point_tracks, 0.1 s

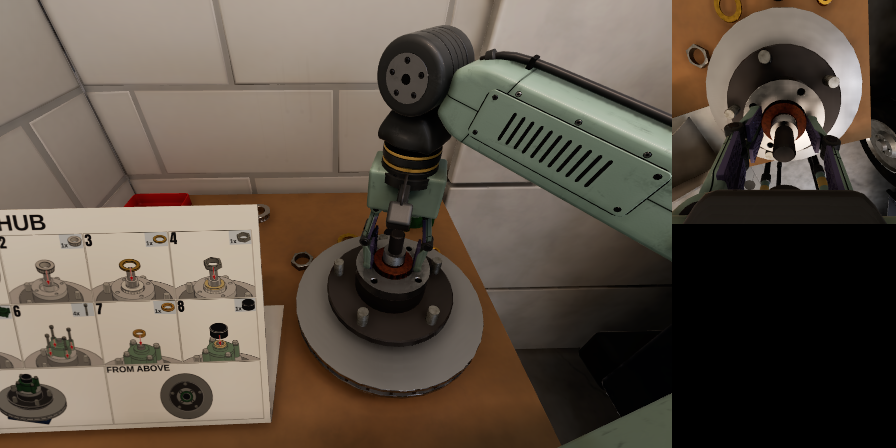R 84 44 451, 0 76 65, 96 18 -21, 55. Base. Camera 489, 0 -76 -65
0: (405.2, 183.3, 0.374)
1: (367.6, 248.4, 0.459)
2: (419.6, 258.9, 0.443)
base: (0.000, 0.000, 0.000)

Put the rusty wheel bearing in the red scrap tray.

0: (406.1, 178.4, 0.369)
1: (372.4, 245.9, 0.453)
2: (415.7, 254.5, 0.440)
